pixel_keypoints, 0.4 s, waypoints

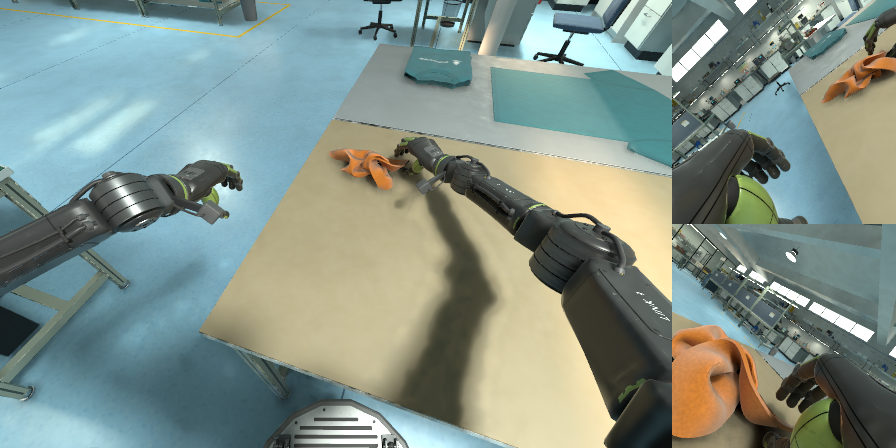R 193 -180 816, -29 8 95, -36 -93 -3, 35, tips 15 22 124, 21 72 125, 4 72 125, -13 73 122, -28 74 109. L -223 -52 592, 8 35 93, -24 91 -33, 50, tips 15 -15 125, 21 -79 125, 4 -80 126, -13 -80 121, -27 -82 109. Base. Head 0 50. Camera 1339, 0 -64 -77

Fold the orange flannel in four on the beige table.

R585379519562405516560396517t503533489i499481495m500490497r500493500l500493500 L364416499389482501399442497t500500500i500500500m500500500l500500500 B500500500 E500500
